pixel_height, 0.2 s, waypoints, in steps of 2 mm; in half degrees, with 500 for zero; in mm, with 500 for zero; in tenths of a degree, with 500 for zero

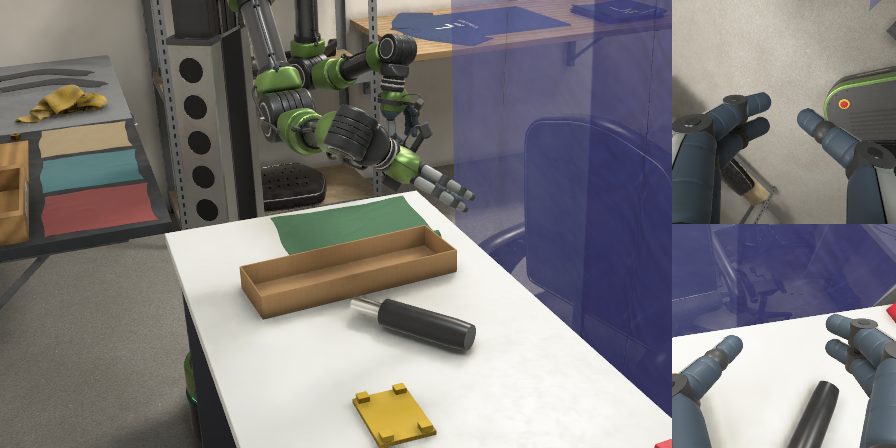R 189 603 1407, 84 52 -17, 2 -34 -94, 69, tips 0 -44 145, 12 42 146, -12 43 147. L 149 736 2146, 28 91 31, -59 42 -69, 22, tips 0 20 145, 12 -19 147, -12 -19 147. Base. Camera 1604, -2 42 91, 100 5 0

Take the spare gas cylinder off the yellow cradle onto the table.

R459213491450469516501t500500500i500500500m500500500 L405135434500500500501t500500500i500500499m500500499 B500500500
